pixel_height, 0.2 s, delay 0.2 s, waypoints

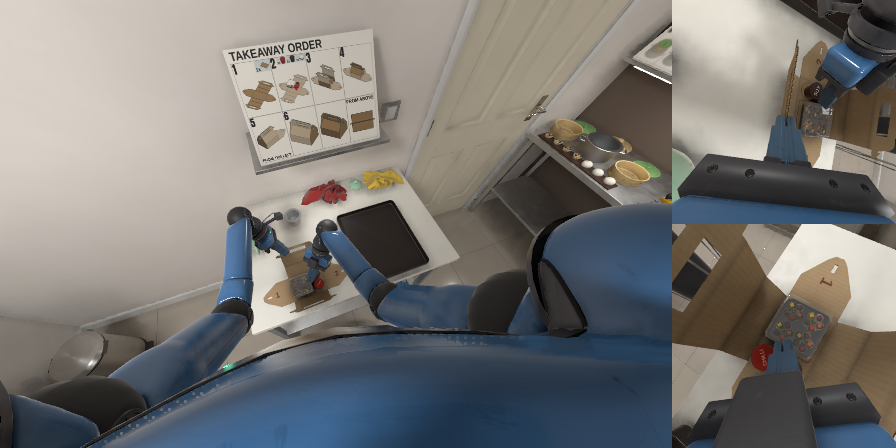R -96 857 278, -29 82 -50, -87 -1 49, 1. L -199 798 365, 51 85 -13, 34 -34 -88, 2. Base. Camera 906, 0 85 52, 100 0 0

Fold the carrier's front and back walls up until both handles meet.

R311277048501500499505 L284250107500500500498 B500500500
